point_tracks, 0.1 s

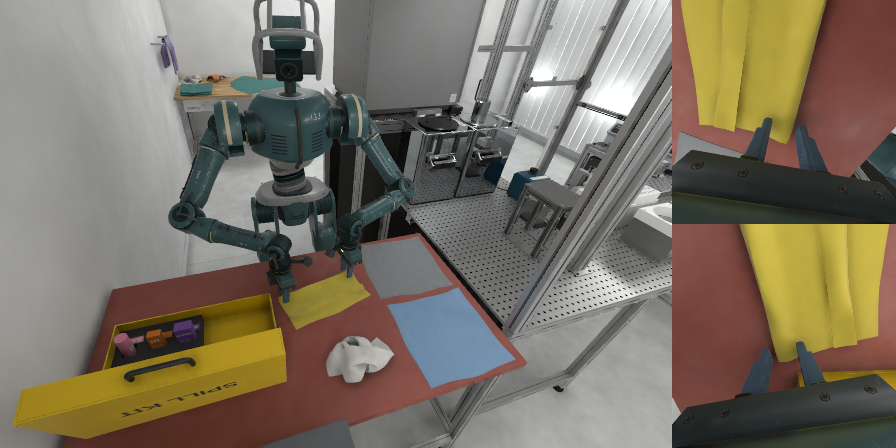R -173 234 1043, -3 80 60, 48 54 -69, 34. L 38 168 1137, -4 80 60, -48 -54 70, 33. Base. Camera 843, 4 -80 -60
0: (280.3, 267.7, 0.971)
1: (279.9, 287.9, 1.061)
2: (285.8, 299.3, 1.024)
10: (347.5, 244.3, 1.065)
11: (341.9, 264.9, 1.156)
12: (349.3, 274.3, 1.118)
base: (0.000, 0.000, 0.000)

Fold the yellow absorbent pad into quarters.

0: (280.4, 269.1, 0.974)
1: (280.0, 289.1, 1.065)
2: (285.9, 300.5, 1.027)
10: (347.4, 245.9, 1.070)
11: (341.8, 266.3, 1.160)
12: (349.2, 275.7, 1.123)
